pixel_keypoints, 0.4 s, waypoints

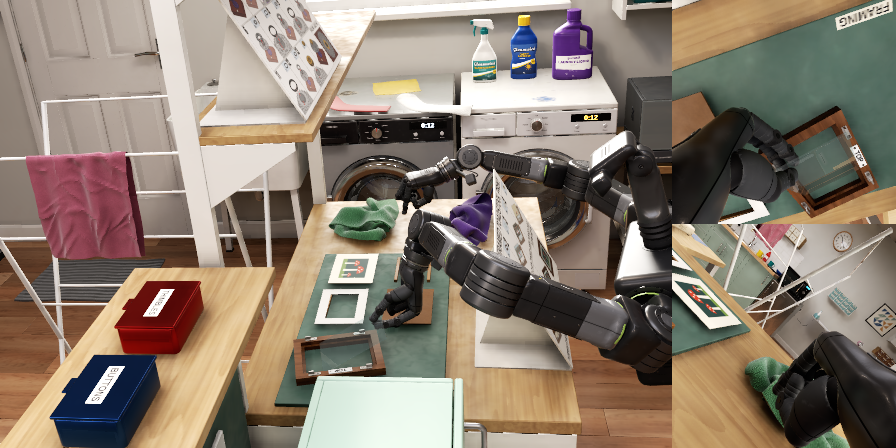R 189 -37 2131, -40 84 37, -90 -28 -34, 0, tips 22 44 81, 17 48 125, 6 43 75, -10 40 66, -23 39 60. L 88 202 1641, -83 56 2, -52 -75 -41, 0, tips 15 -38 124, 24 -51 125, 6 -52 125, -10 -43 56, -22 -42 51. Base. Camera 975, -9 -90 -43

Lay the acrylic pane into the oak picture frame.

R587421500t500500500i500500500m500500500r500500501l500500500 L584593498537644503545655504t500504500i500495500m500495500r500500500l500500500 B500500500
